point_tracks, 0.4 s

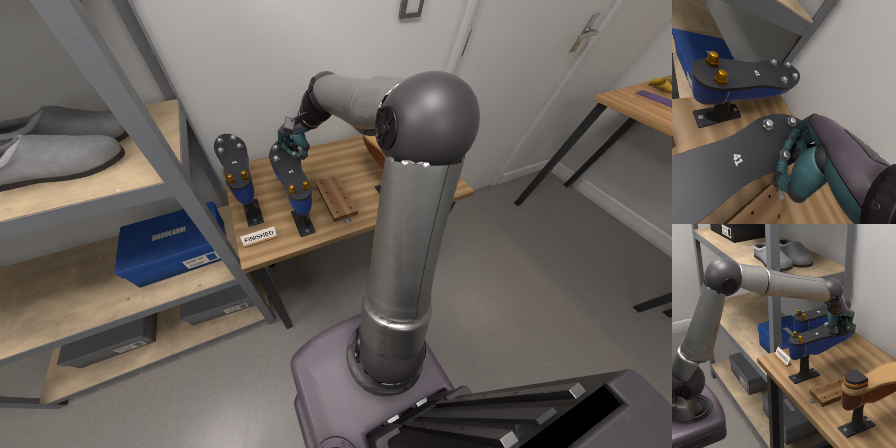R -120 -199 730, 1 61 79, -83 -44 35, 5, tips 18 32 106, 18 60 108, 7 44 68, -9 40 60, -21 40 54. Base. Camera 627, 0 -61 -79
0: (287.7, 116.9, 0.636)
1: (297.4, 157.1, 0.726)
2: (291.0, 154.2, 0.735)
3: (0.018, 0.032, 0.106)
4: (0.018, 0.060, 0.108)
5: (0.007, 0.044, 0.068)
6: (-0.009, 0.040, 0.060)
7: (-0.021, 0.040, 0.054)
base: (0.000, 0.000, 0.000)

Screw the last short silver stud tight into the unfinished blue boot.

0: (288.5, 118.1, 0.635)
1: (294.9, 158.7, 0.725)
2: (294.1, 154.5, 0.736)
3: (0.019, 0.039, 0.102)
4: (0.020, 0.050, 0.103)
5: (0.007, 0.044, 0.064)
6: (-0.009, 0.040, 0.058)
7: (-0.021, 0.041, 0.051)
